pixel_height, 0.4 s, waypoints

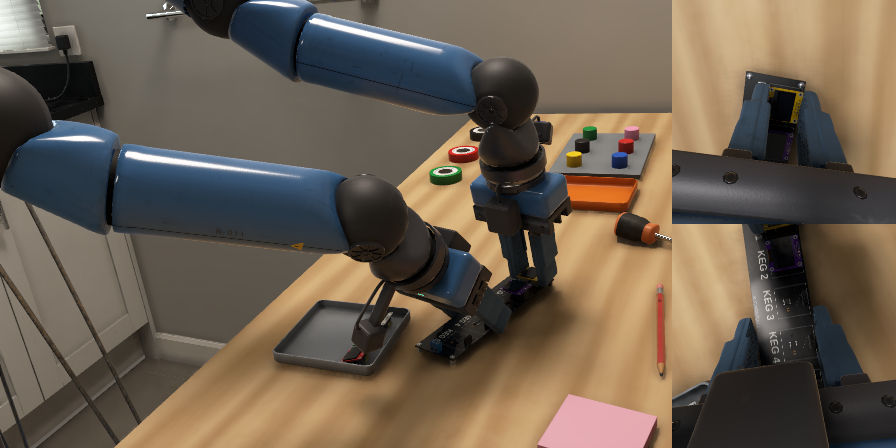R 96 414 707, 47 75 46, 71 0 -71, 49. L 174 405 774, 14 98 15, 71 0 -70, 26. Camera 433, -5 38 92, 99 14 0

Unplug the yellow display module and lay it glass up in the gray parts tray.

R471319007499500502490 L533260037500500500492
